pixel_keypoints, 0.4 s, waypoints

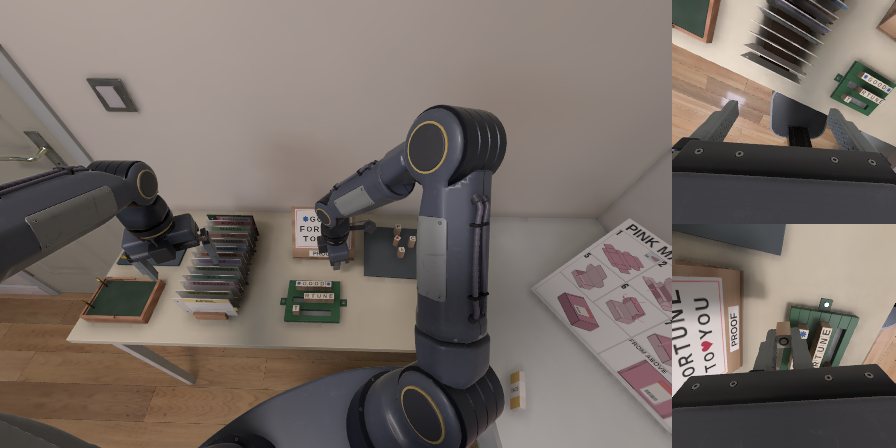R -2 108 787, 0 65 76, 21 75 -63, 16. L -314 86 583, 0 65 76, 94 -25 22, 110. Base. Camera 776, 0 -65 -76

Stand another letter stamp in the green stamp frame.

R455555446461586446461596458 L321505499381547500315574500 B500500500
